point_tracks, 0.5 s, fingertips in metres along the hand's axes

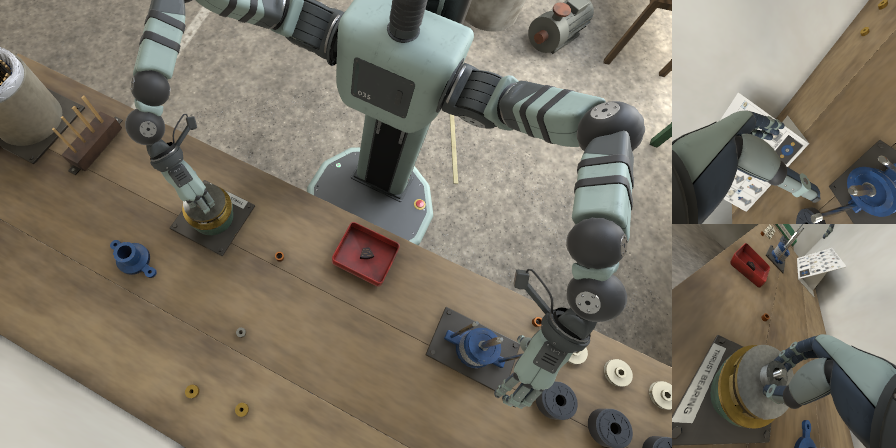R -299 -55 977, 0 40 92, 61 72 -31, 27, tips 12 19 104, 20 59 106, 5 58 105, -8 36 47. L 292 237 723, -2 38 93, 47 -81 34, 81, tips 13 10 103, 18 -89 104, 3 -89 105, -11 -90 102. Base. Camera 994, 3 -38 -92
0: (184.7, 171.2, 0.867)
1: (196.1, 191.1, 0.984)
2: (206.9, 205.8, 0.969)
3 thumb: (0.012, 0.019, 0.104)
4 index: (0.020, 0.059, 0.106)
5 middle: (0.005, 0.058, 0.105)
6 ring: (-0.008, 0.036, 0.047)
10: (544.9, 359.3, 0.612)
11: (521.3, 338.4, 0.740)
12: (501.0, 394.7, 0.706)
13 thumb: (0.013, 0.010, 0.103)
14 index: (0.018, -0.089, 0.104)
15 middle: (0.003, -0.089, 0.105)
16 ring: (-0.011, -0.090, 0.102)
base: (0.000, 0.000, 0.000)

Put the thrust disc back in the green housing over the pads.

0: (185.7, 172.1, 0.869)
1: (195.6, 192.4, 0.986)
2: (208.6, 205.6, 0.973)
3 thumb: (0.011, 0.019, 0.104)
4 index: (0.020, 0.060, 0.106)
5 middle: (0.005, 0.059, 0.105)
6 ring: (-0.008, 0.035, 0.047)
10: (545.4, 358.9, 0.612)
11: (521.5, 338.1, 0.740)
12: (501.3, 394.3, 0.706)
